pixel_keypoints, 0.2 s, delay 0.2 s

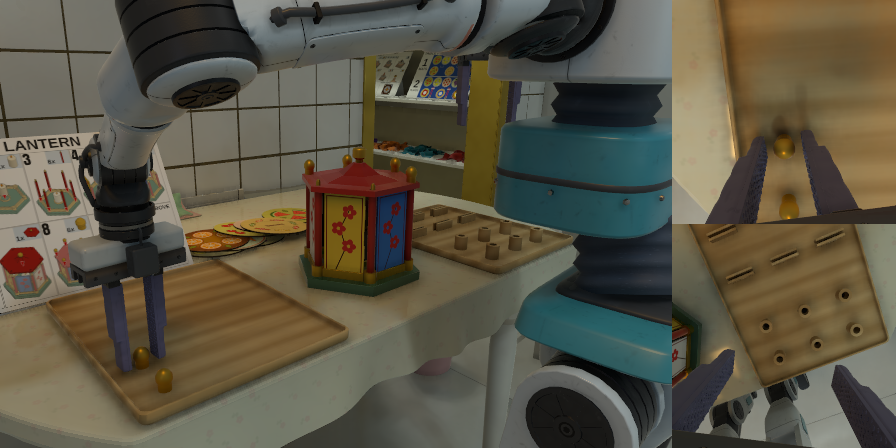R 316 -220 1121, -1 96 28, 98 -5 19, 100. L -258 171 705, 0 96 28, 70 -20 69, 36. Base. Camera 391, 1 -96 -28

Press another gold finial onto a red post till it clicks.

R653254500 L296564500313687483298695518 B500500500
